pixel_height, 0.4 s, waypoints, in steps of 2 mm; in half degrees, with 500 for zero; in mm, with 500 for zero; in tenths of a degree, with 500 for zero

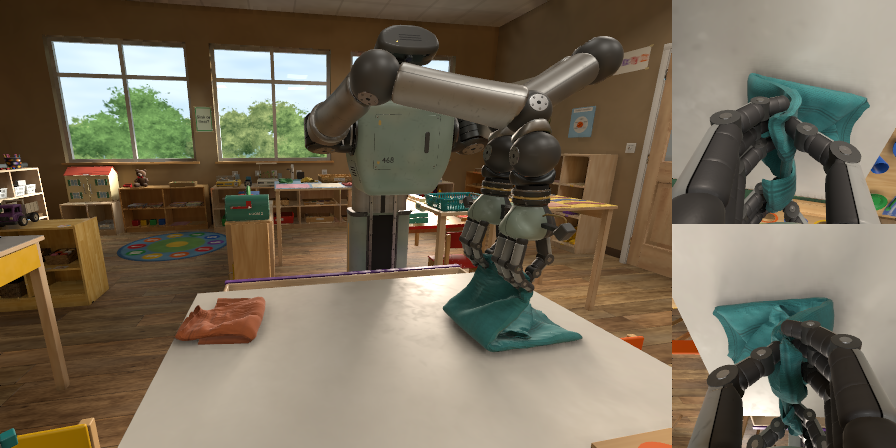R 359 247 583, 6 100 1, -98 6 -18, 3, tips 0 -7 142, 23 6 144, 0 14 146, -23 8 144. L 333 248 706, -9 100 -1, 98 9 18, 4, tips 0 8 142, 23 -4 144, 0 -14 148, -23 -7 145. Base. Camera 1167, 0 23 97, 100 0 0

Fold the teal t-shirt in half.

R538285451500500499497t500506497i500499499m500491497r500498499 L494264451500500502496t500491496i500502499m500511496r500504498 B500500500
